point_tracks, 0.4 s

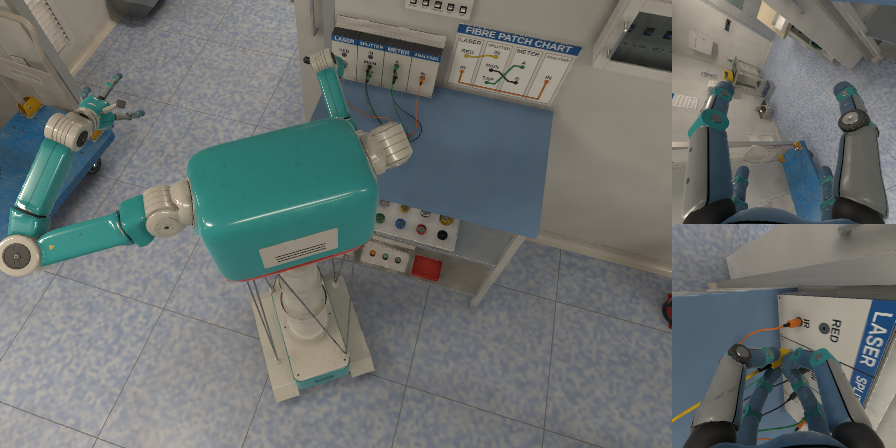R 7 -550 1723, 22 -18 96, 85 -45 -28, 8, tips 0 -15 121, 6 0 117, 0 7 117, -13 0 121. L -582 -320 1262, 11 -53 84, 91 38 13, 126, tips 0 73 123, 73 0 123, 0 -73 123, -73 0 123. Base. Camera 1364, -1 -49 -87
0: (329.2, 65.1, 1.608)
1: (333.6, 71.8, 1.727)
2: (340.3, 67.7, 1.719)
3: (0.000, -0.015, 0.121)
4: (0.006, 0.000, 0.117)
5: (0.000, 0.007, 0.117)
6: (-0.013, 0.000, 0.121)
10: (88.7, 116.8, 1.161)
11: (140.2, 112.5, 1.271)
12: (86.1, 89.3, 1.252)
13: (0.000, 0.073, 0.123)
14: (0.073, 0.000, 0.123)
15: (0.000, -0.073, 0.123)
16: (-0.073, 0.000, 0.123)
base: (0.000, 0.000, 0.000)

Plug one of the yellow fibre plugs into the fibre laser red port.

0: (331.3, 57.0, 1.637)
1: (337.0, 63.6, 1.754)
2: (341.7, 60.7, 1.749)
3: (0.000, 0.007, 0.106)
4: (-0.013, 0.000, 0.101)
5: (0.000, -0.014, 0.101)
6: (0.016, 0.000, 0.099)
10: (88.7, 116.8, 1.161)
11: (140.2, 112.5, 1.271)
12: (86.2, 89.3, 1.252)
